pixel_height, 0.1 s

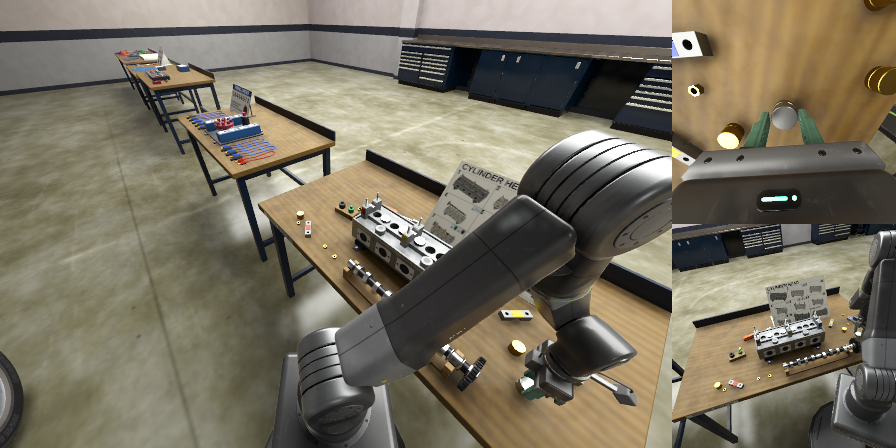R 465 672 183, 0 100 0, -59 0 -81, 41. Base. Camera 703, 0 66 75, 100 0 0

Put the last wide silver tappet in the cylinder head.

R529384031500500500486 B500500500
